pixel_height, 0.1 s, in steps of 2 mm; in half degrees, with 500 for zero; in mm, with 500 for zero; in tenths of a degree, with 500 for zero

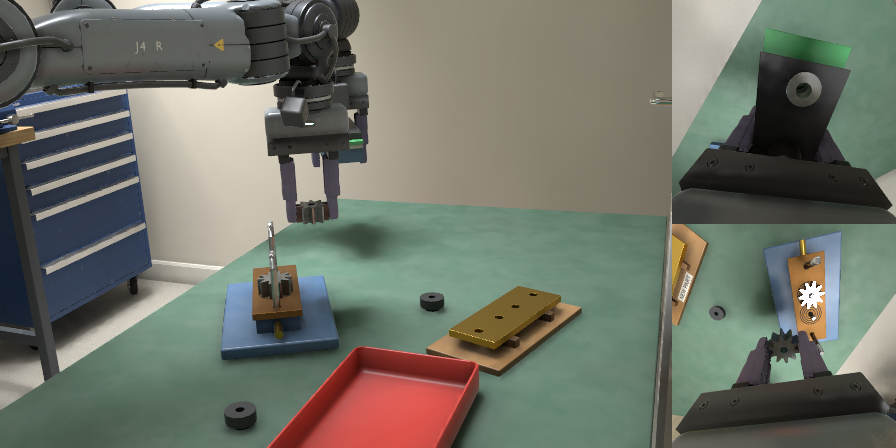R -45 246 879, 0 100 0, -99 0 -10, 39. L -10 237 1138, 0 100 1, 99 0 10, 60. Base. Camera 1237, -2 29 96, 100 6 0

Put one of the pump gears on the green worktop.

R348218486500500499490 L338154501500500500490 B500500500
